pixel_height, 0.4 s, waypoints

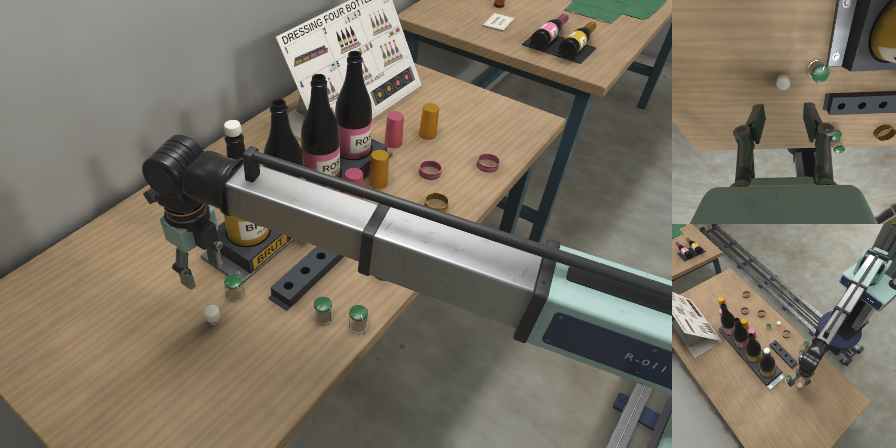R -234 759 661, 0 100 0, 62 0 78, 50. Camera 911, 0 70 71, 100 0 0

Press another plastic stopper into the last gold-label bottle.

R207296076500500500500
